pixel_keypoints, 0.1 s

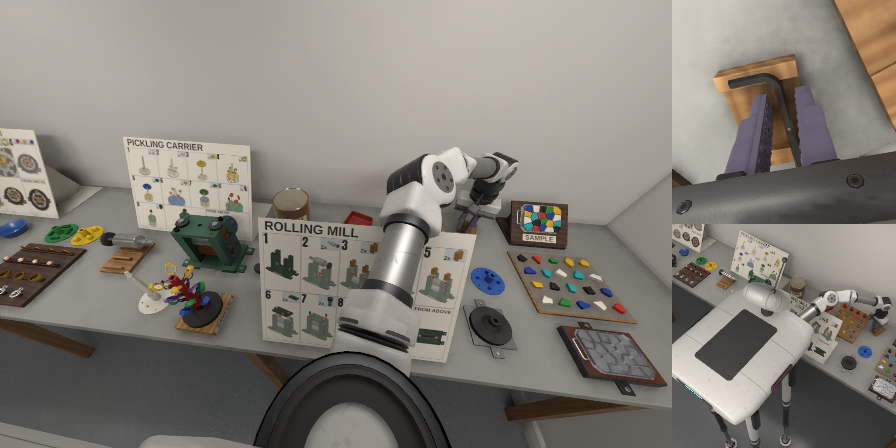R 429 8 750, 0 70 71, -89 -32 32, 18. Base. Head 9 46. Camera 1457, 0 -70 -72

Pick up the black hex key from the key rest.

R640465513630509512619503512 B500500500 E499500
